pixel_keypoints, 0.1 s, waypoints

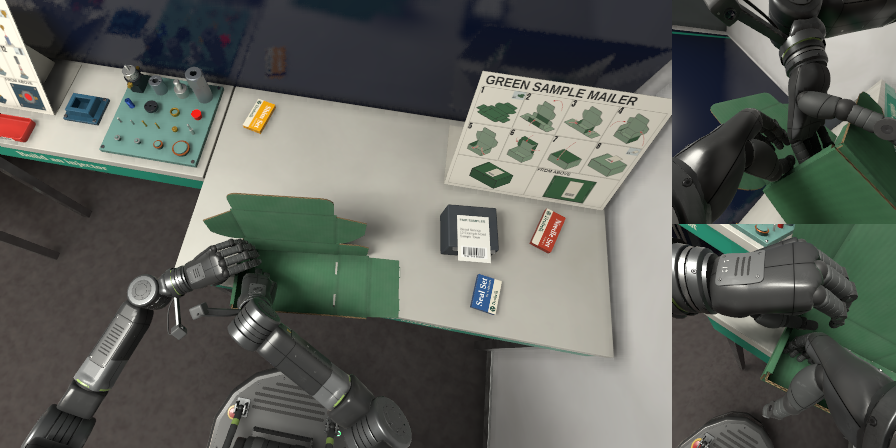R -208 183 872, -27 49 83, 5 -85 52, 88, tips 15 -4 124, 21 98 125, 4 99 125, -12 98 122, -28 97 106. L -191 87 837, 75 -19 63, -55 35 76, 16, tips 15 -32 124, 21 -63 125, 4 -64 125, -12 -65 122, -28 -67 109. Base. Camera 1715, 0 -34 -94

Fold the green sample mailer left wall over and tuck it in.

R418588519410650512418586515t500500500i500500500m500499501r496508499l500502499 L367580519414562520421555515t499505501i500499500m500500500r500499500l500499500 B500500500
